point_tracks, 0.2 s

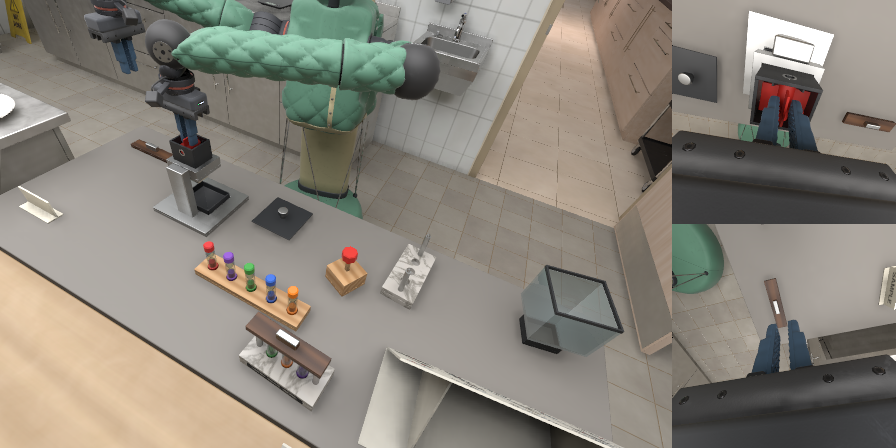R -520 -395 857, -11 70 71, -45 60 -67, 12. L -352 -205 818, -12 71 69, -89 -39 25, 13. Base. Camera 687, 12 -70 -70
0: (111.5, 11.6, 0.773)
1: (133.4, 64.0, 0.868)
2: (122.7, 67.7, 0.847)
10: (178.3, 88.1, 0.734)
11: (183.0, 135.1, 0.822)
12: (193.6, 139.6, 0.814)
base: (0.000, 0.000, 0.000)

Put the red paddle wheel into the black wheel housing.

10: (178.4, 88.0, 0.734)
11: (183.0, 135.0, 0.822)
12: (193.7, 139.6, 0.814)
